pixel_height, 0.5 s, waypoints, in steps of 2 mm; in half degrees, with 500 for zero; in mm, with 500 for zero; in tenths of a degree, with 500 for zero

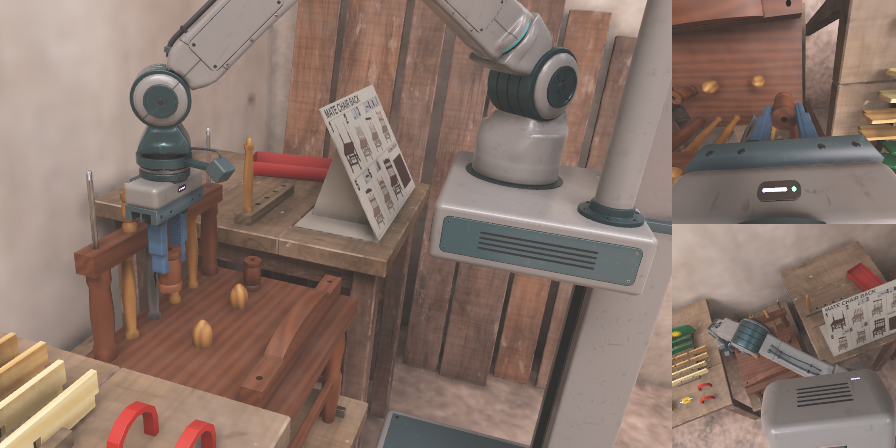R -206 353 701, 0 100 0, -31 0 -95, 31. Base. Camera 1255, 3 38 93, 100 -8 0

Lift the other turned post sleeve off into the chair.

R171330391500500500490 B500500500
